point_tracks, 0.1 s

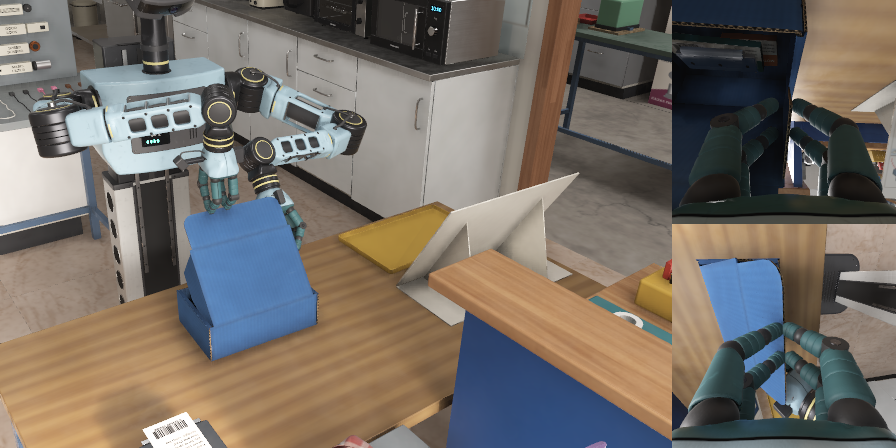R -244 -41 1434, -10 84 54, -53 -50 68, 0, tips 19 -8 130, 19 5 130, -19 8 130, -19 -5 130. L -108 53 1531, 32 94 -11, 81 -21 55, 11, tips 18 14 131, 19 -13 131, -19 -13 131, -19 14 131. Base. Camera 890, 3 -89 -45
0: (217.3, 151.6, 1.369)
1: (219.0, 205.7, 1.427)
2: (215.0, 201.0, 1.440)
3: (0.019, -0.008, 0.130)
4: (0.019, 0.005, 0.130)
5: (-0.019, 0.008, 0.130)
6: (-0.019, -0.005, 0.130)
10: (269.3, 196.1, 1.544)
11: (292.1, 245.2, 1.540)
12: (280.0, 248.5, 1.522)
13: (0.018, 0.014, 0.131)
14: (0.019, -0.013, 0.131)
15: (-0.019, -0.013, 0.131)
16: (-0.019, 0.014, 0.131)
base: (0.000, 0.000, 0.000)

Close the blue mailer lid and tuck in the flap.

0: (217.2, 151.7, 1.369)
1: (219.0, 205.7, 1.427)
2: (215.0, 201.1, 1.441)
3: (0.019, -0.006, 0.129)
4: (0.019, 0.002, 0.129)
5: (-0.019, 0.004, 0.129)
6: (-0.019, -0.001, 0.129)
10: (269.1, 195.5, 1.544)
11: (293.3, 244.3, 1.542)
12: (278.5, 248.3, 1.520)
13: (0.018, 0.018, 0.131)
14: (0.019, -0.017, 0.131)
15: (-0.019, -0.016, 0.131)
16: (-0.019, 0.017, 0.131)
